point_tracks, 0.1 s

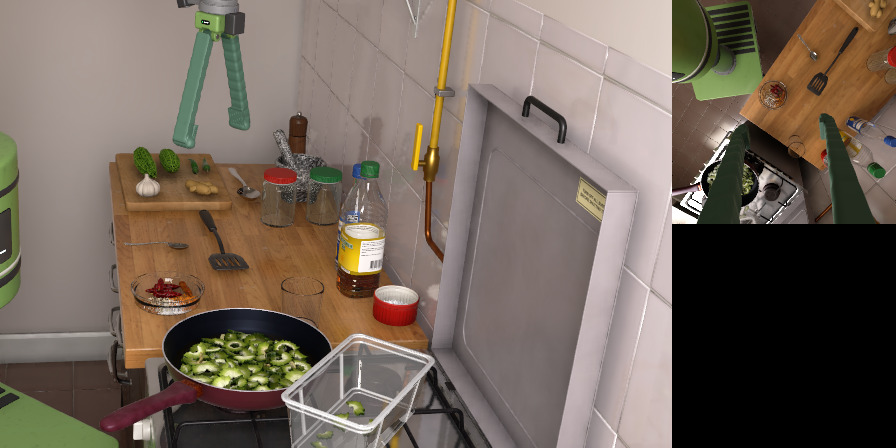R -223 -167 1870, -9 92 37, 53 -27 81, 140. Camera 906, 9 -92 -37
0: (214.9, 65.4, 1.825)
1: (183.3, 139.7, 1.805)
2: (238.4, 122.0, 1.934)

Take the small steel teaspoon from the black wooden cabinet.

hold
